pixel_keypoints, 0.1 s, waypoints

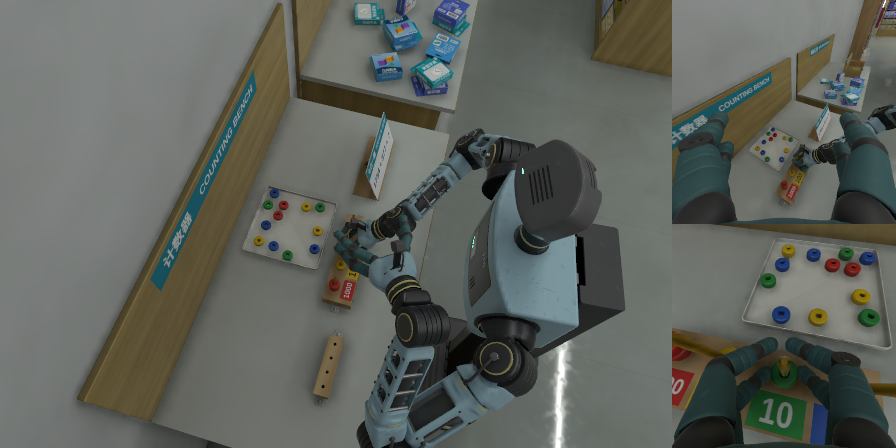R 24 58 1479, -71 29 64, 5 -88 46, 7, tips 19 -14 129, 19 9 128, -19 22 131, -19 -21 131. L 69 22 921, -31 -64 70, 95 -22 22, 112, tips 19 66 131, 19 -66 131, -19 -66 131, -19 66 131. Base. Camera 1399, 3 -46 -89

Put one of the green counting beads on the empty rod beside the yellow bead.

R536509498507537495507514502t500488502i500516503m500504500r500495500 L560583500 B500500500
